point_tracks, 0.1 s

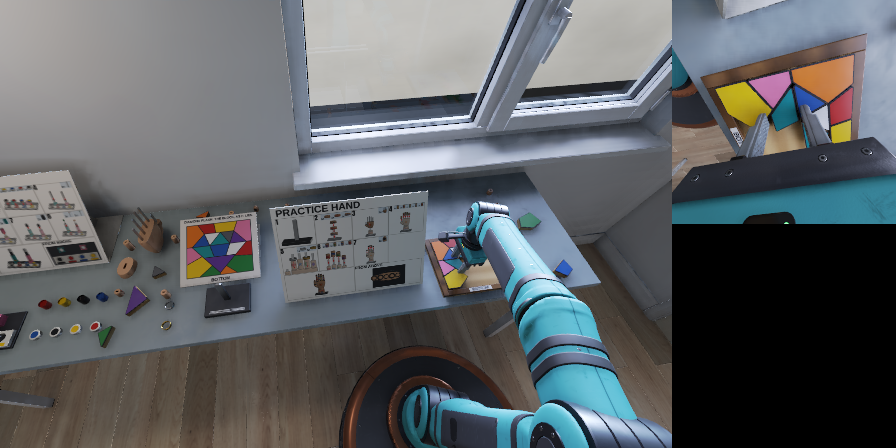R 380 118 974, -1 58 82, -15 -81 57, 45. Camera 898, 1 -58 -82
0: (471.7, 240.5, 0.876)
1: (461.6, 270.6, 0.955)
2: (453.7, 252.1, 0.993)

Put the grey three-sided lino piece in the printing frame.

0: (472.9, 239.0, 0.869)
1: (462.6, 269.4, 0.948)
2: (454.7, 250.8, 0.986)
